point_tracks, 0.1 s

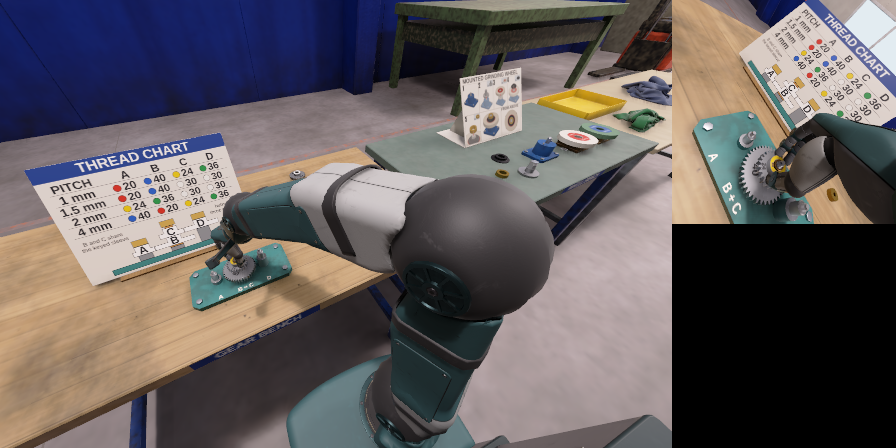R -253 87 621, 0 72 70, -77 -45 46, 22, tips 15 27 124, 22 64 125, 4 63 124. Base. Camera 1446, 0 -72 -70
0: (218.4, 223.6, 0.537)
1: (239.1, 262.1, 0.611)
2: (229.4, 253.5, 0.631)
3: (0.015, 0.027, 0.124)
4: (0.022, 0.064, 0.125)
5: (0.004, 0.063, 0.124)
base: (0.000, 0.000, 0.000)

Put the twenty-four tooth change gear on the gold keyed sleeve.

0: (218.2, 223.3, 0.537)
1: (239.6, 262.5, 0.609)
2: (228.6, 252.8, 0.631)
3: (0.015, 0.024, 0.124)
4: (0.022, 0.068, 0.125)
5: (0.004, 0.067, 0.124)
